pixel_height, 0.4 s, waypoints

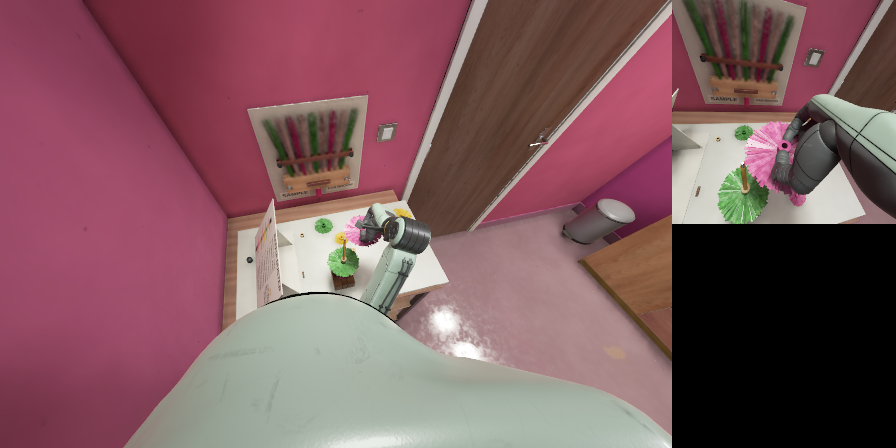R 90 616 406, -37 92 11, 26 -1 97, 7, tips 23 37 128, 24 72 131, 8 54 76, -14 51 68. Base. Head -14 55. Camera 998, 0 82 57, 100 0 0

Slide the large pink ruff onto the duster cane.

R344235385499486502493t500505498i501494497m500499501r500499500 B500500500 E500500
